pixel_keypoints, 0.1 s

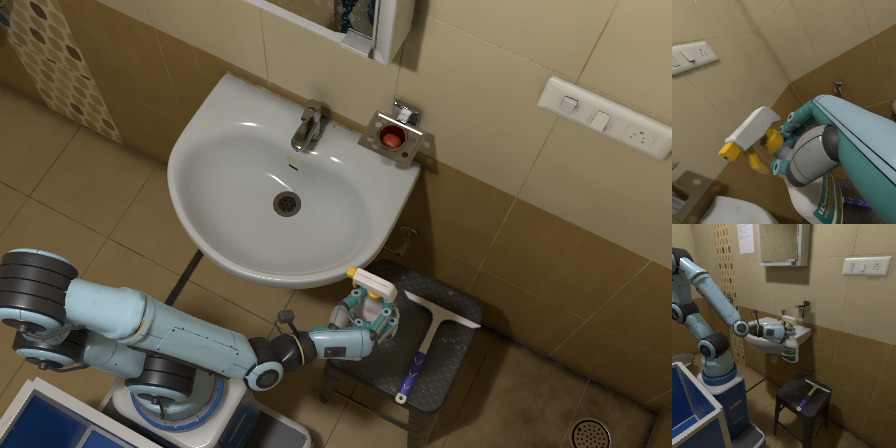R 76 140 1603, 45 -64 62, 89 38 -25, 23, tips 17 34 148, 28 74 149, 8 76 149, -12 51 67, -26 49 61. Camera 2456, 1 -38 -93

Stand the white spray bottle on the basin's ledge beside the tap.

R510656452532582454546592456t506529490i498487495m499486494r500500500l500500500
